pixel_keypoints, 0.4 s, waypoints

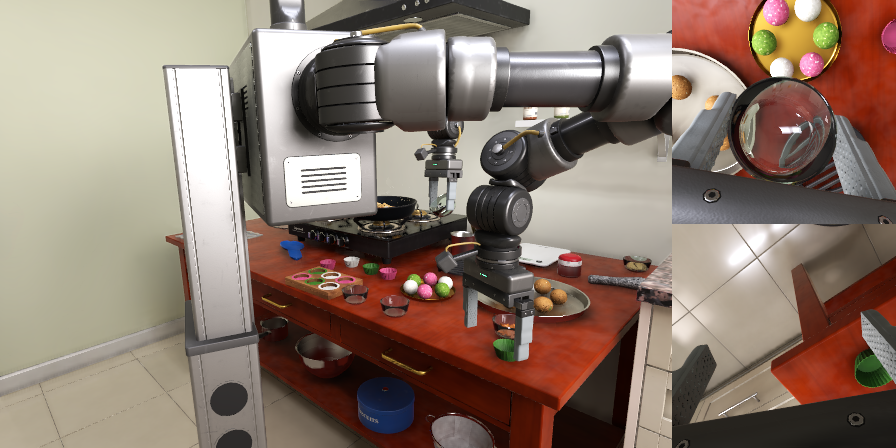R 258 181 690, 4 97 22, -33 -19 92, 110. L 285 -53 1142, -2 99 12, -34 -12 93, 70. Base. Camera 451, -4 -98 -21

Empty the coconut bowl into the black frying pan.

R658559500 L617442438594506435611515436 B500500500
